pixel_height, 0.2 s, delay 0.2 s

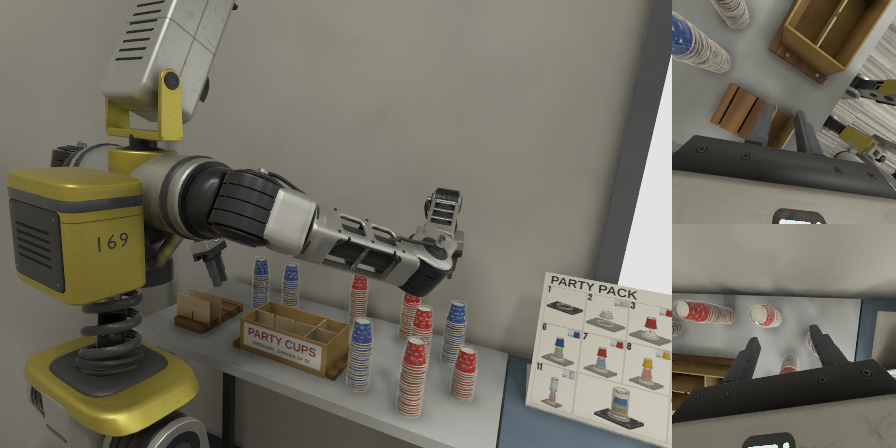R 272 332 1004, 7 92 40, 98 0 -18, 69. L -286 414 1058, 32 95 -4, -12 0 -99, 30. Base. Camera 555, 2 22 98, 100 -7 0

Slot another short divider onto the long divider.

R433270223500500500500 L199272142500532501500 B500500500
